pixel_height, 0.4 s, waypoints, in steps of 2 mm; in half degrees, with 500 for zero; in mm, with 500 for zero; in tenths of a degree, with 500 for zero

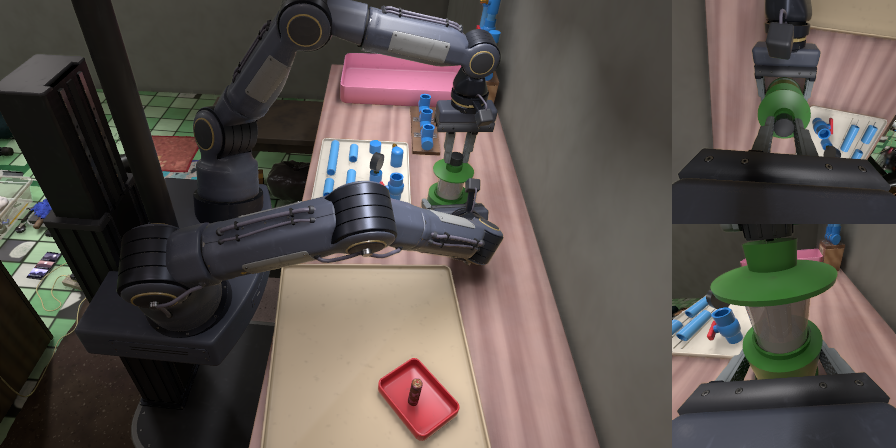R 258 722 841, -6 37 93, 100 0 7, 89. L 258 589 839, 0 100 0, -100 0 -2, 27. Base. Camera 1587, 0 68 73, 100 0 0

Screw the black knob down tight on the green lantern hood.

R445204431500500500490 L455156499500605500492
